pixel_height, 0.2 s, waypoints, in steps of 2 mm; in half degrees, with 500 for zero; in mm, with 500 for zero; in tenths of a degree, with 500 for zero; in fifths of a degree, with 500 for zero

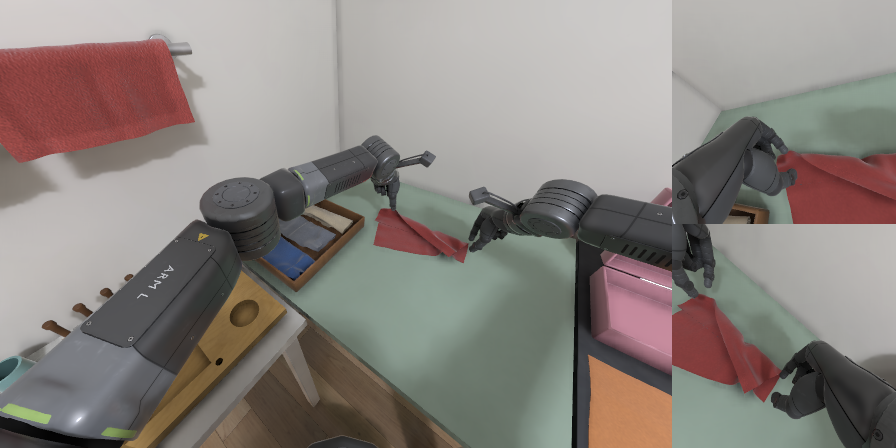R 328 417 389, -16 99 5, 36 1 93, 12, tips 15 28 125, 15 66 126, 7 43 74, -10 40 66, -21 39 60. L 158 404 546, 20 98 -4, -22 0 -98, 14, tips 15 -27 124, 15 -67 126, 7 -44 74, -10 -40 66, -22 -40 59. Base. Head 12 32. Camera 1262, -2 66 75, 100 4 0

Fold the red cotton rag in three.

R470241419500511499501t500500500i500500500m500500500r500500499l499501499 L386208433499499498501t500501500i500500500m500500500r500500500l500500500 B500500500 E499499
